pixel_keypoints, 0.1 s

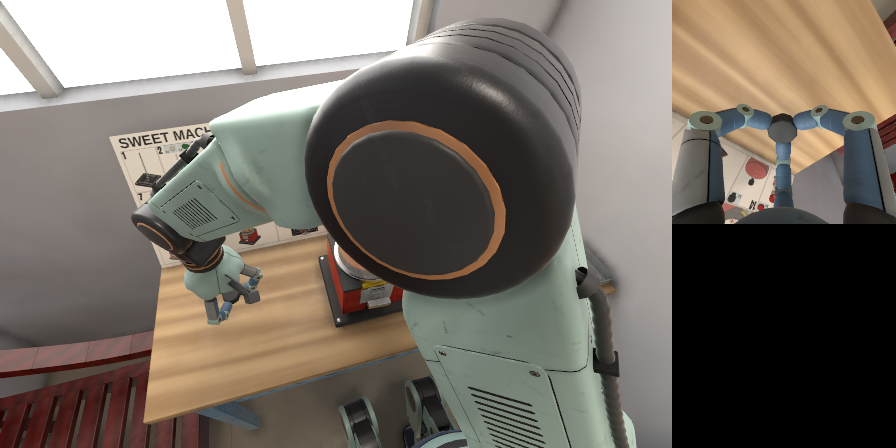R -203 142 579, 0 61 79, -90 35 -27, 26, tips 0 -23 132, 18 10 132, -18 9 132. Base. Camera 619, 0 -62 -79

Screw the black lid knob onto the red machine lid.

R381536432409582442393596443t500504497i492496495m509496495 B500500500
